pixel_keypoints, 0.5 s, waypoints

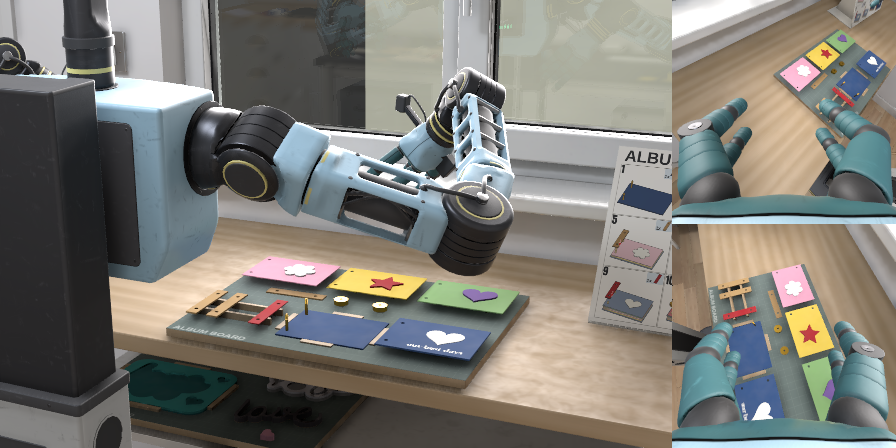R 89 -60 1771, -52 57 64, 64 -23 73, 107, tips 19 -62 132, 19 61 133, -19 61 133, -19 -61 133. L -385 -150 1934, 75 56 35, 34 14 -93, 74, tips 19 44 129, 19 -46 131, -19 -46 131, -19 46 131. Base. Camera 1513, -1 -95 -30

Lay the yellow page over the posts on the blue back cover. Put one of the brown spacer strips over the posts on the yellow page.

R544414589517531569550493574t500498500i500504499m500504499r500496499 L294373471336465484319465460t500478480i500521479m500521479r500479479 B500500500
